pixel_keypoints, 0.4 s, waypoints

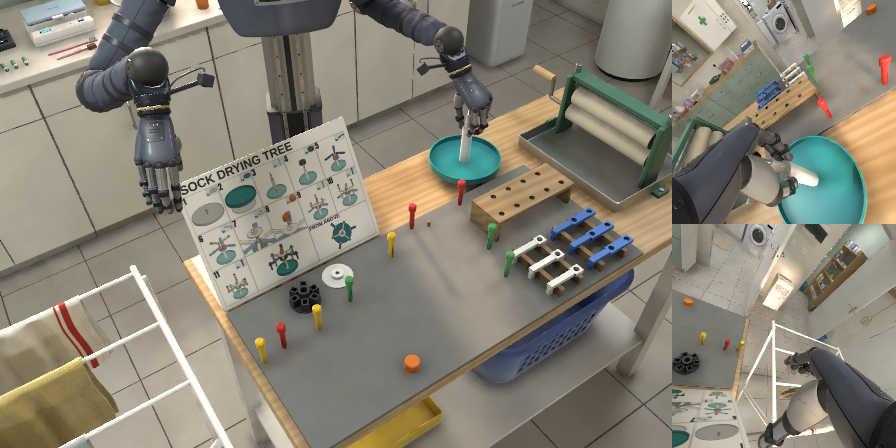R -303 -73 1212, 5 70 71, 12 70 -71, 96, tips 15 -12 123, 21 106 124, 4 106 125, -13 107 122, -28 104 102. L 337 -246 1628, 6 70 71, -59 -55 59, 23, tips 15 -26 124, 24 -63 125, 6 -66 125, -10 -40 66, -21 -39 60. Base. Camera 1984, -5 -71 -71

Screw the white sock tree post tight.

R327365500343411500339471500t500500500i500500500r500500500 L634296501630352499630359504t500487497i499505498m500507498r500500496l501500496 B500500500
